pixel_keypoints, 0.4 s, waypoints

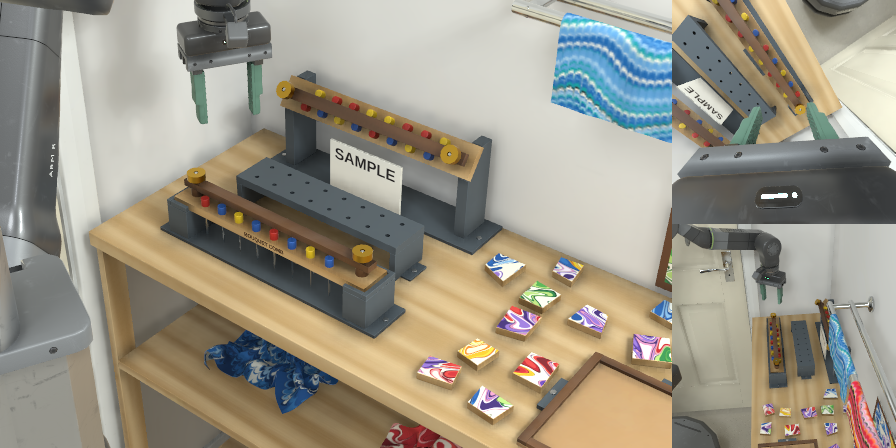R -141 -152 1468, 0 82 57, -93 20 -30, 60. Camera 944, 1 -82 -57

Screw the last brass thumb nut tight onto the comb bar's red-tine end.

R405203486438322486380339486
